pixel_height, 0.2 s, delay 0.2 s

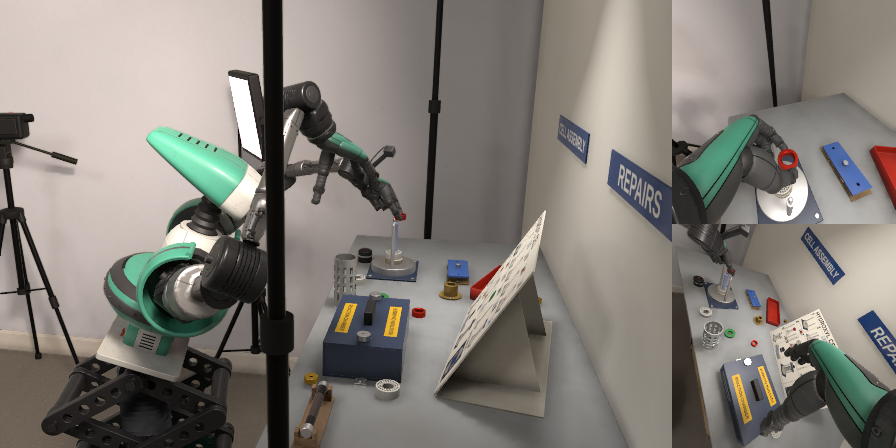R 16 296 1236, 0 100 -1, 86 0 51, 96, tips 15 -12 123, 21 106 124, 4 106 125, -13 107 122, -28 104 102. L 181 461 1715, 56 82 -10, -16 0 -99, 17, tips 16 -24 125, 15 -67 126, 7 -44 67, -10 -41 60, -21 -40 54. Base. Camera 629, 0 28 96, 100 -1 0

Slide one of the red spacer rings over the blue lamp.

R341195332 L393224134500500501485t500494499i501506499m500500500r500500500l500500500 B500500500
